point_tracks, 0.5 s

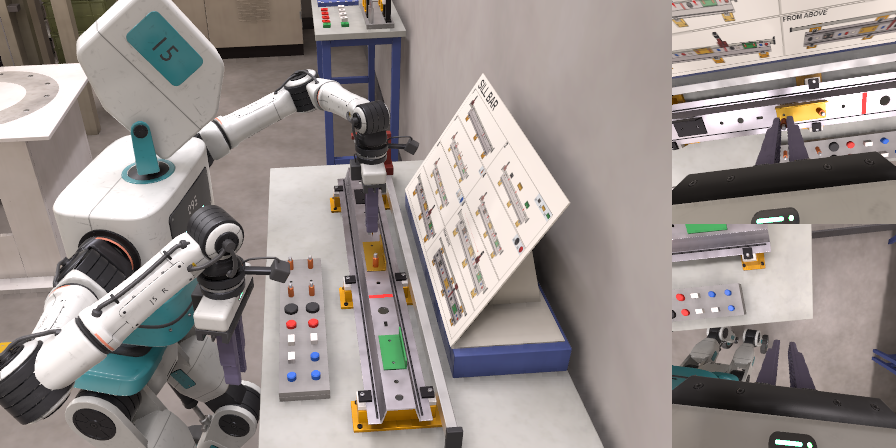R -157 228 1063, 3 84 54, -18 54 -82, 16. L 79 0 1521, 3 84 55, 6 55 -84, 12. Base. Camera 982, -3 -84 -55
0: (225.9, 310.4, 0.998)
1: (238.0, 361.2, 1.078)
2: (231.0, 378.0, 1.048)
10: (370.6, 176.2, 1.455)
11: (371.4, 227.1, 1.508)
12: (369.9, 219.4, 1.534)
base: (0.000, 0.000, 0.000)

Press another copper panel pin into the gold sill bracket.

0: (226.2, 310.3, 0.998)
1: (238.2, 361.1, 1.078)
2: (231.3, 377.9, 1.048)
10: (370.7, 180.1, 1.461)
11: (371.2, 229.2, 1.518)
12: (370.2, 224.3, 1.535)
